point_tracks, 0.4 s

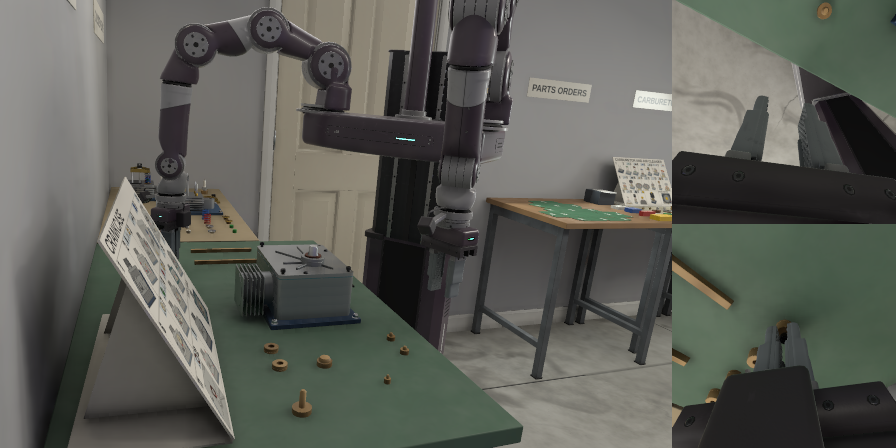R -402 76 1268, -7 97 23, -29 20 -94, 9. L 204 120 990, -8 97 23, -60 -23 77, 32. Base. Camera 426, 8 -97 -23
0: (169.8, 206.1, 1.240)
1: (173.3, 252.8, 1.281)
2: (166.4, 255.8, 1.254)
10: (450.4, 224.9, 0.963)
11: (432.0, 281.7, 1.010)
12: (452.8, 290.6, 0.970)
base: (0.000, 0.000, 0.000)

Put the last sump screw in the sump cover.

0: (169.8, 188.9, 1.231)
1: (172.3, 236.9, 1.267)
2: (167.4, 238.8, 1.249)
10: (450.4, 224.9, 0.963)
11: (431.9, 281.6, 1.010)
12: (452.7, 290.6, 0.970)
